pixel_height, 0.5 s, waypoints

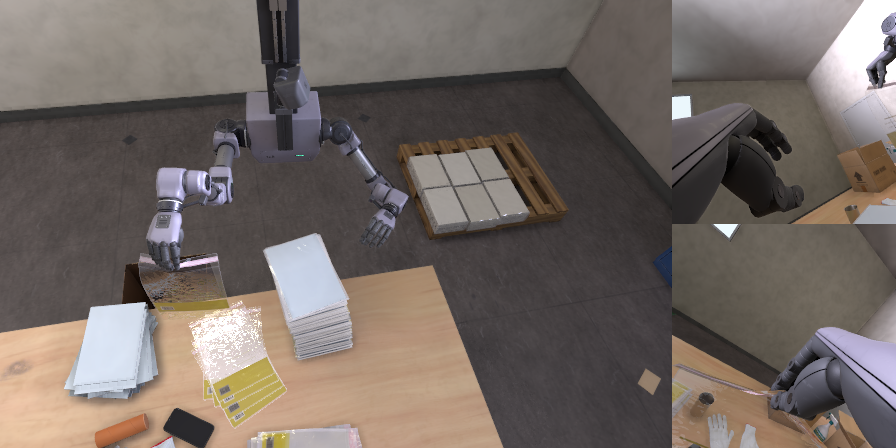R -368 986 565, 2 86 -50, 3 -50 -86, 0, tips 14 37 125, 21 50 126, 5 49 126, -11 47 122, -28 49 110. L 163 1171 786, -56 45 -70, 6 86 50, 40, tips 15 -19 124, 23 -74 126, 5 -75 125, -13 -75 122, -34 -75 109. Base. Camera 1608, 5 81 59, 100 -6 0

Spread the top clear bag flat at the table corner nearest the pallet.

R175264622t501509497i500495498m500497498r500500500l500500500 L363239437500500500501t500500500i500500500m500500500r500500500l500500500 B520545503
